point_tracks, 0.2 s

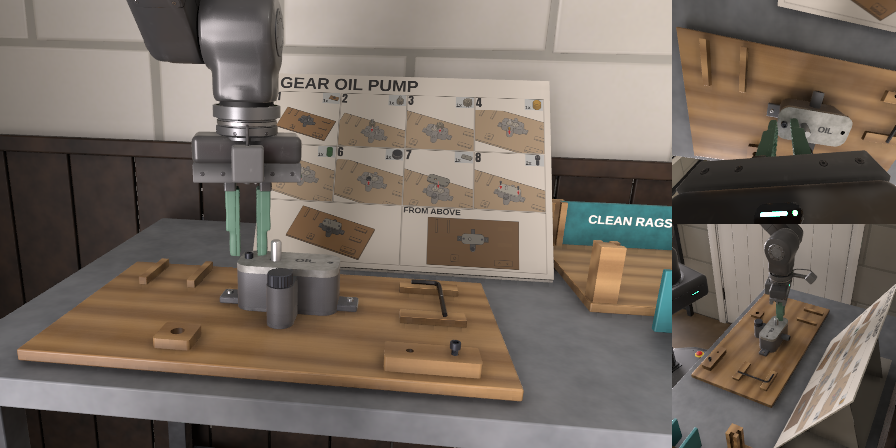R -97 21 617, -3 96 27, 99 -1 16, 18. Camera 272, 3 -96 -27
0: (246.2, 133.9, 0.585)
1: (230.4, 242.6, 0.614)
2: (264.8, 241.9, 0.620)

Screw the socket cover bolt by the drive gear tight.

0: (246.2, 133.5, 0.585)
1: (227.6, 242.2, 0.614)
2: (267.4, 241.5, 0.621)
